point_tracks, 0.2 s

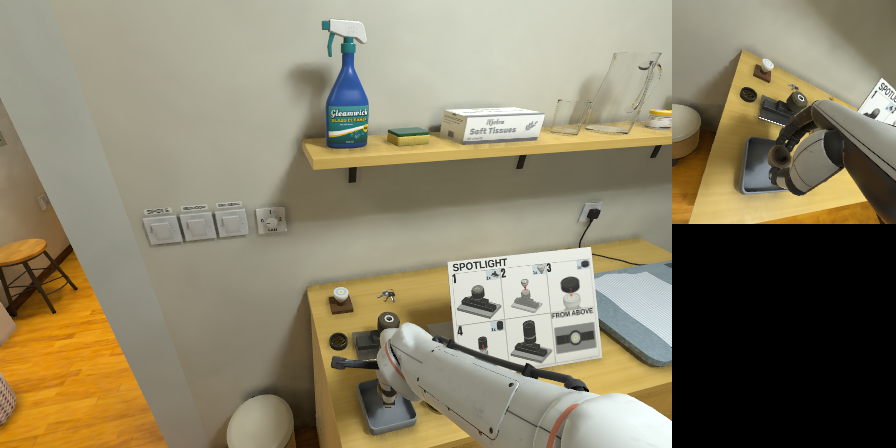R 117 357 683, 0 88 48, 20 -47 86, 39, tips 21 34 177, 34 94 178, 9 94 178, -15 61 79, -31 59 72. Base. Camera 1599, 0 -88 -48
0: (392.7, 346.8, 0.626)
1: (387.1, 396.7, 0.658)
2: (388.5, 372.2, 0.708)
3: (0.021, 0.034, 0.177)
4: (0.034, 0.094, 0.178)
5: (0.009, 0.094, 0.178)
6: (-0.015, 0.061, 0.079)
7: (-0.031, 0.059, 0.072)
base: (0.000, 0.000, 0.000)

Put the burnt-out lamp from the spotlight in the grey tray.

0: (392.3, 353.4, 0.632)
1: (387.0, 399.3, 0.670)
2: (388.1, 380.7, 0.709)
3: (0.023, 0.053, 0.173)
4: (0.033, 0.086, 0.176)
5: (0.008, 0.086, 0.175)
7: (-0.030, 0.059, 0.073)
